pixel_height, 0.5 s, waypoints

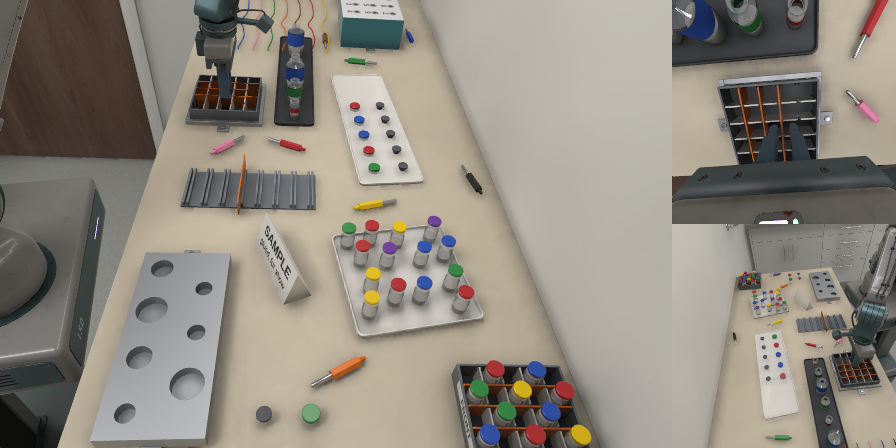R -188 537 884, 0 100 1, 5 1 -100, 16. Camera 587, 5 72 69, 100 -7 0

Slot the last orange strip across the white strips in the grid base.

R229104069500438500500
